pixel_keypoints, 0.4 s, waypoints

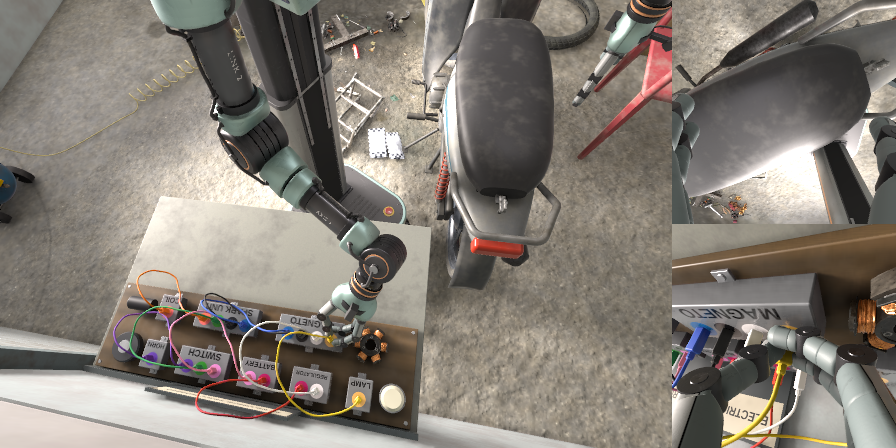R -6 235 756, -38 74 55, 89 46 -1, 0, tips 0 -8 144, 12 -3 142, -12 12 147. L 559 -316 759, 9 39 91, -64 72 -25, 126, tips 0 75 145, 12 -74 147, -12 -74 147. Base. Camera 844, -10 -39 -91

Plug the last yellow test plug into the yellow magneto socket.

R520608497491656498502664498t500493501i500509501m500507500 L794205499741312500772249499 B500500500
